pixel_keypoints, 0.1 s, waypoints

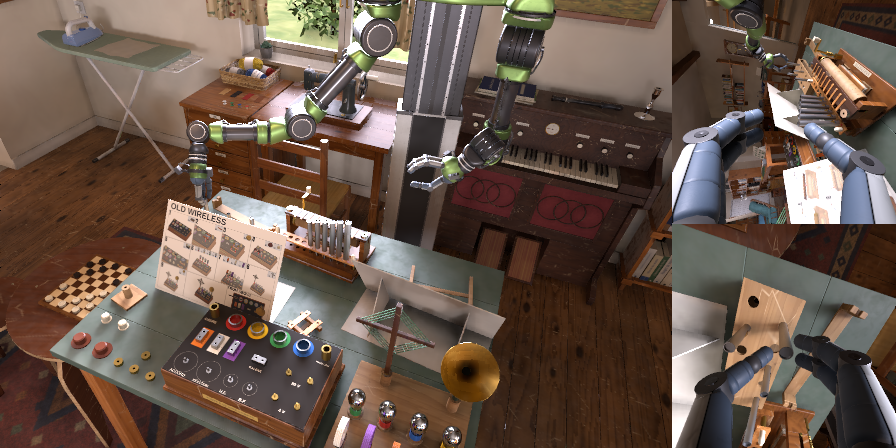R -471 -92 1608, -3 74 67, 3 -67 74, 23, tips 0 -21 145, 12 19 146, -12 19 146. L 244 -150 1407, -97 15 18, 24 72 65, 44, tips 0 31 145, 12 -31 147, -12 -30 147. Base. Camera 1133, 3 -77 -64

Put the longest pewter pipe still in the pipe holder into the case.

R364423504367471502371457507t500500500i500500500m500500500 L615417500578437498575417502t500499500i500501500m500499500 B500500500
